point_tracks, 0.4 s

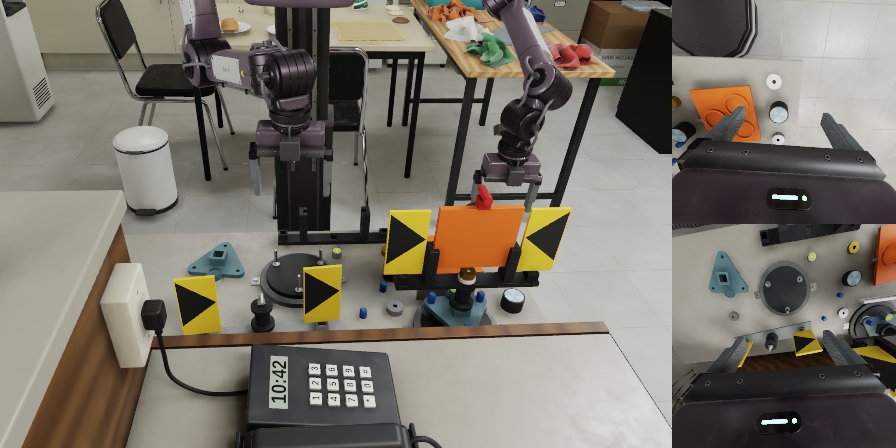R -78 -64 949, -3 81 58, 100 1 3, 110. L 368 -41 1194, -3 81 58, 100 1 3, 110. Base. Camera 764, 3 -81 -58
0: (289.7, 124.6, 0.878)
1: (254.3, 186.2, 0.947)
2: (327.7, 187.3, 0.951)
10: (511.6, 157.1, 1.124)
11: (528.6, 204.9, 1.196)
12: (470.9, 204.1, 1.193)
base: (0.000, 0.000, 0.000)

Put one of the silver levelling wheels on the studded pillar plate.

0: (289.7, 124.7, 0.879)
1: (254.3, 186.2, 0.947)
2: (327.7, 187.3, 0.951)
base: (0.058, -0.014, 0.051)
